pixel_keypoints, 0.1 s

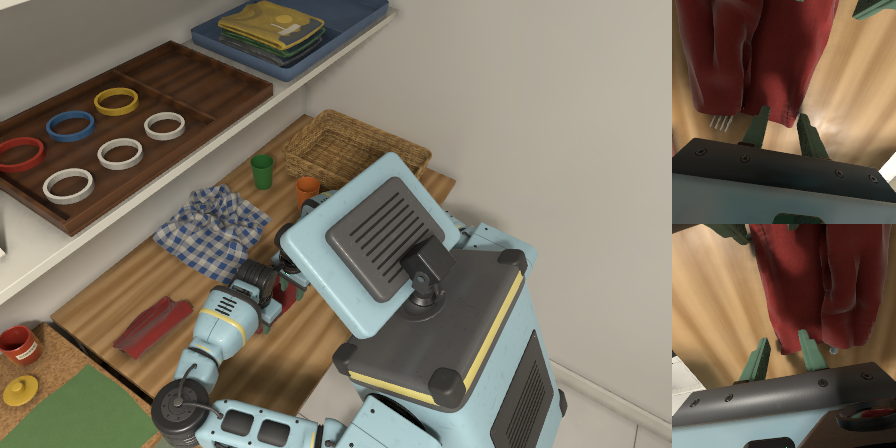R -117 179 1219, -9 66 75, -82 -47 32, 41. L -196 254 1161, -10 65 75, 82 48 -31, 39. Base. Camera 1867, 7 -67 -74

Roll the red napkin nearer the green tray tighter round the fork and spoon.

R458561507 L422611500434658499414638501 B500500500
